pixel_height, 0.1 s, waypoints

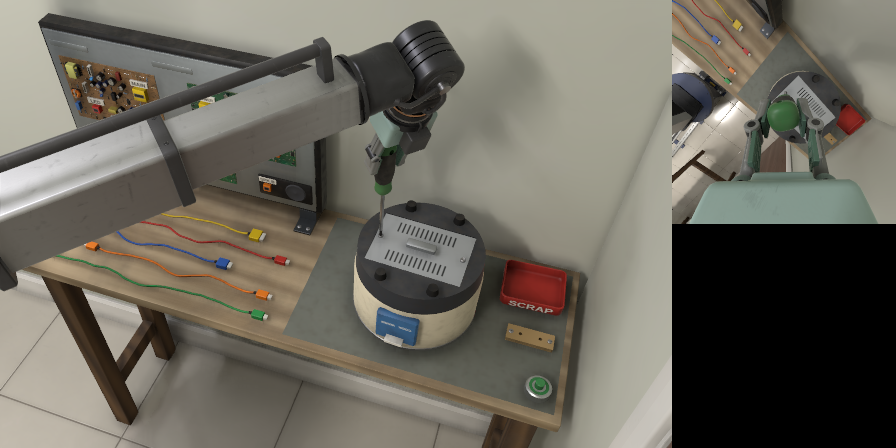R 72 669 750, -15 94 29, 90 0 44, 32. Base. Camera 986, 0 73 68, 100 0 0

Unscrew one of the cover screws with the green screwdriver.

R386159312501424500468 B500500500
